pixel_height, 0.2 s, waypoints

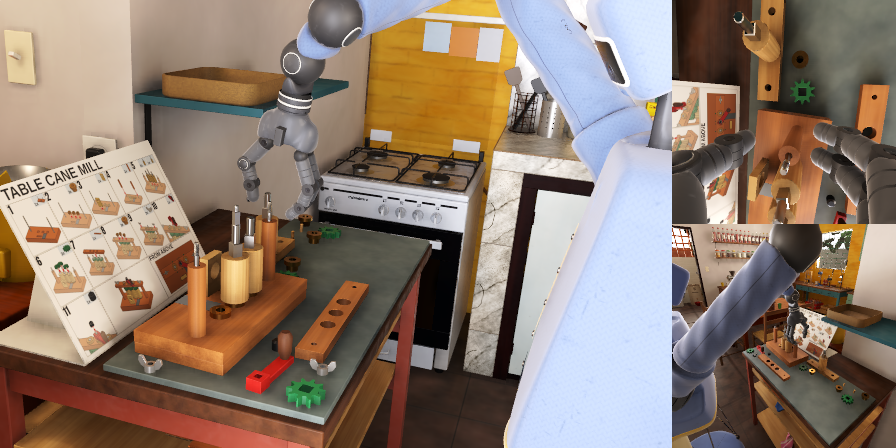R -91 371 1233, -16 98 13, 94 19 -30, 62, tips 0 -43 177, 15 41 178, -15 42 178. Base. Camera 573, 2 32 95, 100 -6 0

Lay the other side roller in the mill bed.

R281186197492542520501t500500500i500500500m500501500 B500500500
